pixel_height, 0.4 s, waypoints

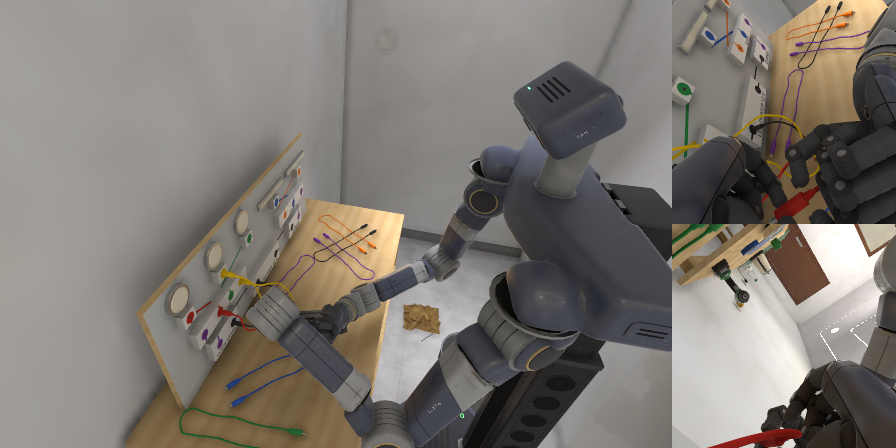R -82 674 508, -93 -32 -16, 17 0 -99, 11, tips 18 28 106, 18 66 107, 6 43 74, -10 40 66, -22 39 60. L -102 688 509, -5 100 -1, 12 0 -99, 2, tips 18 -34 106, 19 -57 107, 6 -45 62, -10 -43 56, -22 -42 51. Base. Camera 878, 1 59 80, 100 -2 0

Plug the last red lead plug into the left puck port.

R287330203500499503493t500505500i500494500m500500500r500500500l500500500 L283333190500500500498t500495498i501504498m500500500r500500500l501500500 B500500500
